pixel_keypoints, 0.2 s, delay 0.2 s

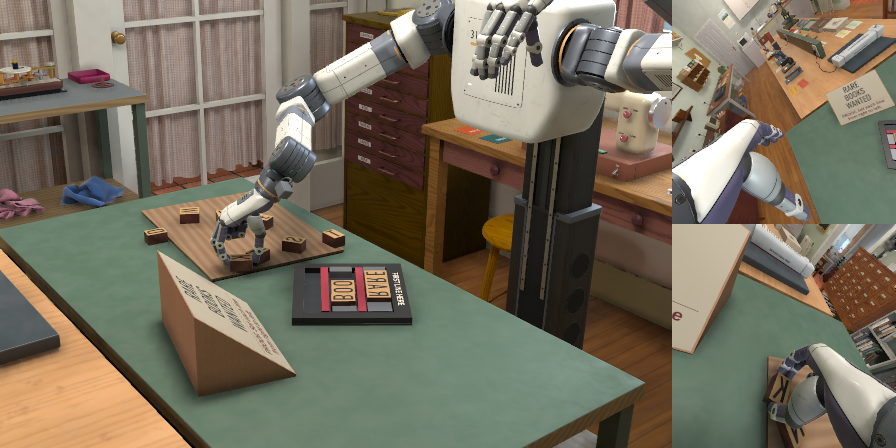R -189 64 1729, -1 93 37, -100 2 -8, 40, tips 15 19 125, 24 74 126, 6 74 126, -10 40 64, -21 40 57. L 242 -226 1224, -1 93 37, 80 -22 56, 96, tips 15 12 123, 21 -106 124, 4 -106 125, -13 -107 122, -28 -104 102. Base. Camera 744, 1 -93 -37

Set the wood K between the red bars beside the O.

R402445494416530494392531495t500507499i499496499m500496499r500500497l500501497 L678135500 B500500500
